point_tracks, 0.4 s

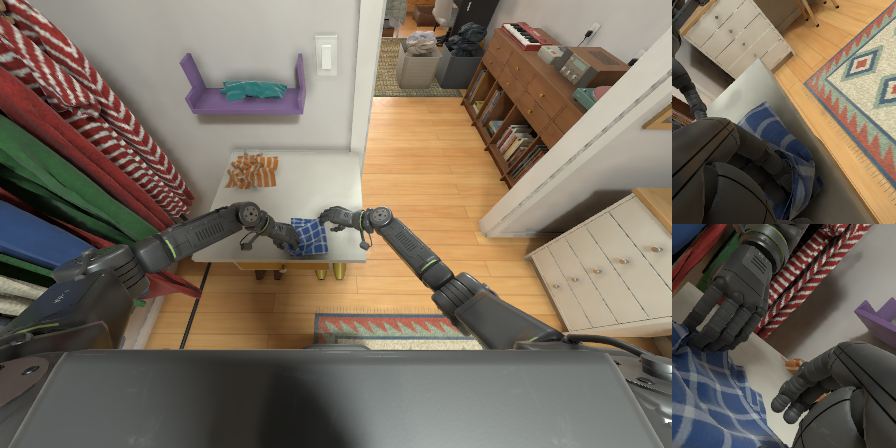R -28 8 769, -47 32 82, -81 -52 -26, 26, tips 13 20 104, 17 59 105, 4 59 105, -10 59 102, -23 61 92. L -164 79 756, -6 54 84, -100 -1 -7, 20, tips 13 -23 104, 18 -56 105, 3 -56 105, -10 -56 102, -23 -58 92. Base. Head 0 57. Camera 1530, 0 -54 -84
0: (344.6, 213.0, 0.671)
1: (332.3, 228.8, 0.775)
2: (321.4, 221.9, 0.764)
3: (0.013, 0.020, 0.104)
4: (0.017, 0.059, 0.105)
5: (0.004, 0.059, 0.105)
6: (-0.010, 0.059, 0.102)
7: (-0.023, 0.061, 0.092)
10: (281.6, 227.9, 0.655)
11: (280.4, 246.3, 0.755)
12: (292.5, 246.3, 0.758)
13: (0.013, -0.023, 0.104)
14: (0.018, -0.056, 0.105)
15: (0.003, -0.056, 0.105)
16: (-0.010, -0.056, 0.102)
17: (-0.023, -0.058, 0.092)
base: (0.000, 0.000, 0.000)
head: (0.001, 1.000)

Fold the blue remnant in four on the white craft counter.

0: (344.6, 213.0, 0.671)
1: (332.4, 228.8, 0.776)
2: (321.4, 221.9, 0.764)
6: (-0.010, 0.060, 0.103)
10: (278.6, 233.8, 0.645)
11: (277.7, 251.8, 0.744)
12: (290.2, 251.8, 0.747)
13: (0.013, -0.023, 0.105)
14: (0.018, -0.055, 0.105)
15: (0.003, -0.056, 0.106)
